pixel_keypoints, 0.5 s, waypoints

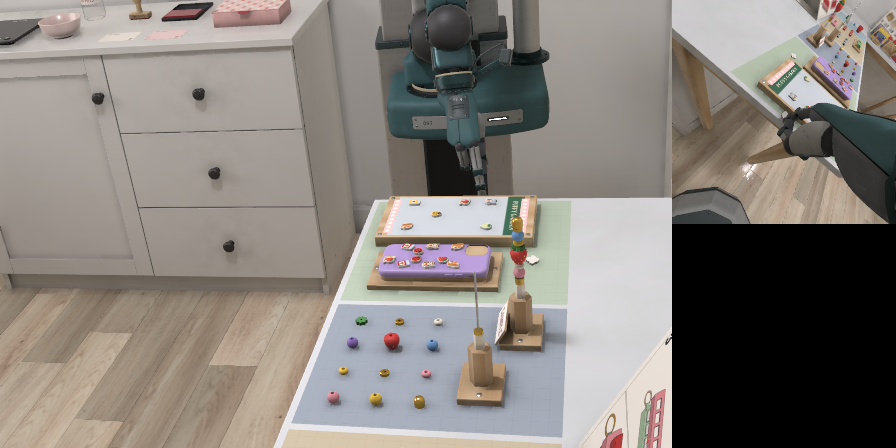R 232 -91 1640, 25 73 63, -15 68 -72, 0, tips 32 79 94, 29 110 121, 6 40 64. Camera 733, -12 -88 -46

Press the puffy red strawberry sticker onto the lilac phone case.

R627331499638413499638424499t500500500i500500499m500499500
